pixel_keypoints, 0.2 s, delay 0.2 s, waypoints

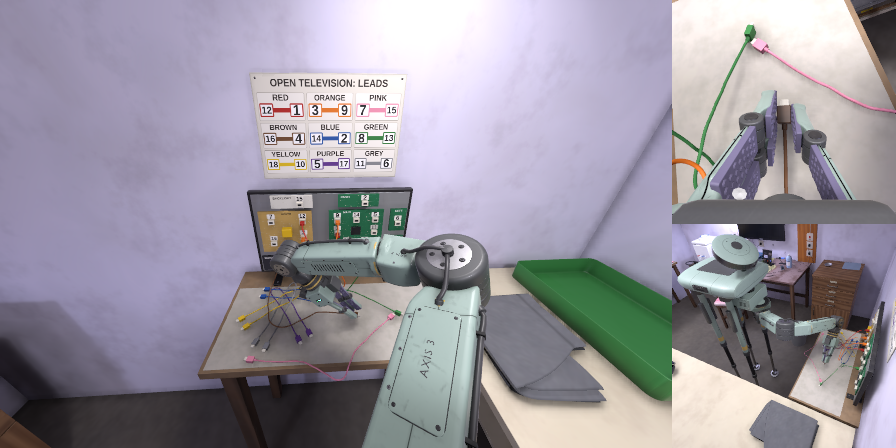R 45 246 641, 66 66 37, -19 62 -76, 13. Base. Head -3 27. Camera 566, 0 -89 -45

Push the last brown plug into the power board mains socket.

R477592401506615437507624450 B500500500
